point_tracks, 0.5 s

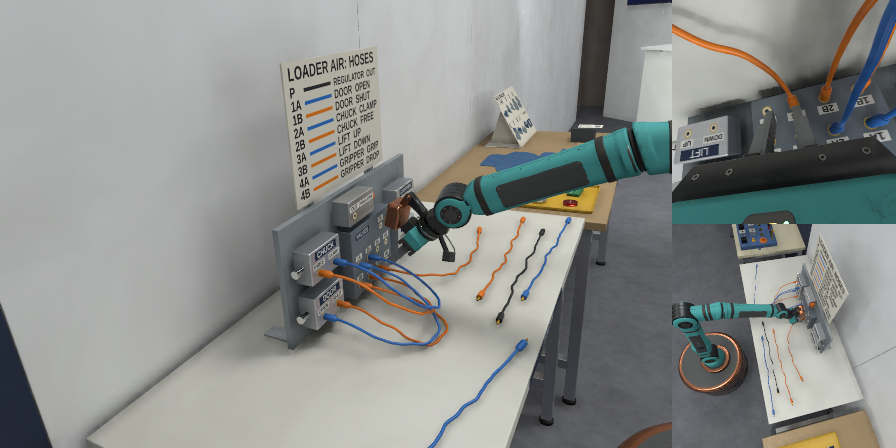R 152 83 1317, -53 56 64, -56 34 -76, 24. Camera 650, -8 -93 -36
0: (424.9, 229.4, 1.241)
1: (398.8, 252.2, 1.334)
2: (390.7, 258.9, 1.301)

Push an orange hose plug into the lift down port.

0: (452.0, 212.7, 1.288)
1: (435.2, 232.3, 1.397)
2: (422.9, 236.8, 1.376)
